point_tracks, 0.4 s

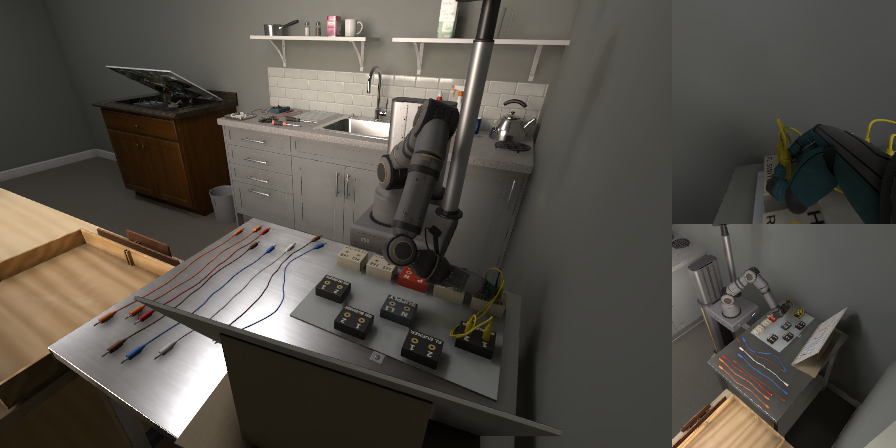R 330 144 732, 71 38 60, 54 26 -80, 0, tips 18 31 87, 16 47 92, 5 38 52. Base. Camera 621, 1 -87 -49
0: (458.3, 272.7, 0.660)
1: (480.9, 286.6, 0.740)
2: (489.1, 290.4, 0.724)
3: (0.018, 0.031, 0.087)
4: (0.016, 0.047, 0.092)
5: (0.005, 0.038, 0.052)
base: (0.000, 0.000, 0.000)

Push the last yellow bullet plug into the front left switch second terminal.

0: (456.2, 276.4, 0.667)
1: (479.8, 290.1, 0.745)
2: (487.9, 293.8, 0.728)
3: (0.017, 0.049, 0.079)
4: (0.019, 0.027, 0.079)
